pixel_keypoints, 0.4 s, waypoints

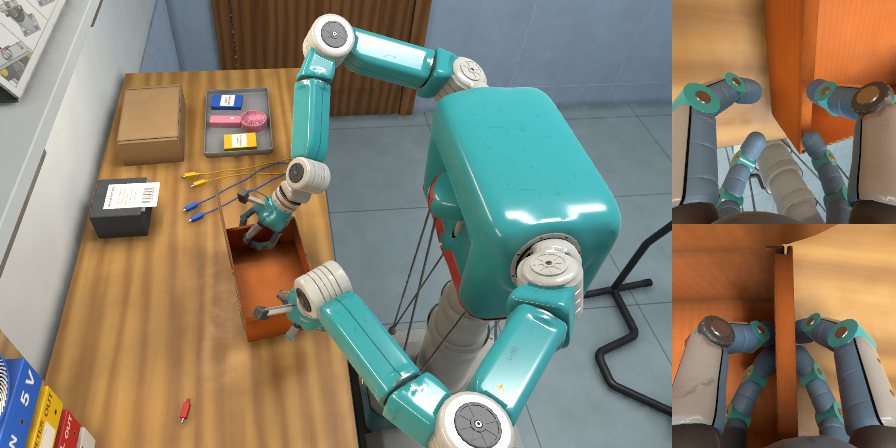R -193 34 1196, -64 62 46, 33 -31 89, 13, tips 0 -13 120, 13 0 121, 0 13 121, -13 0 119. L -62 172 1014, -20 34 92, -83 -56 3, 46, tips 0 30 123, 29 0 123, 0 -29 123, -29 0 123. Base. Camera 958, 3 -66 -75

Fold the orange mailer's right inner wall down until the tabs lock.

R444474520411531517415527508t500501500i493500497m500494498r499500501 L477620516451627514482658512t500500500i501500500m500499500r490500504 B500500500
